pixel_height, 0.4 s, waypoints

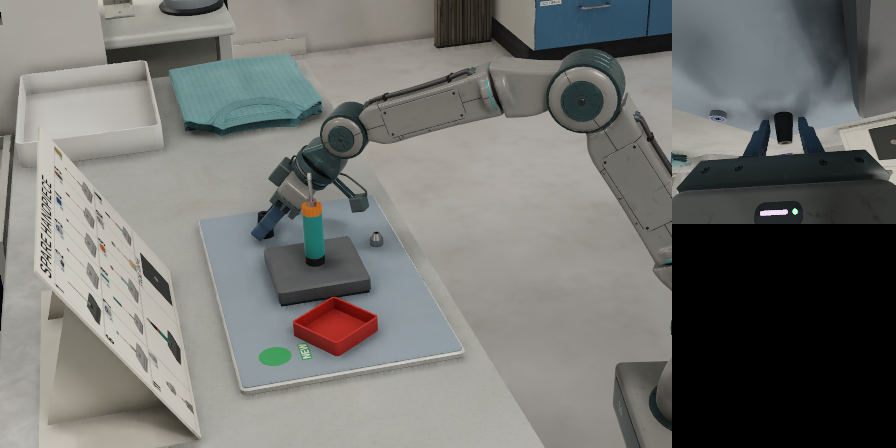R -155 821 1571, -62 76 16, -26 -1 -97, 40. Base. Camera 852, -2 47 88, 100 5 0

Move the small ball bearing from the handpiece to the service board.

R268202071500500498500
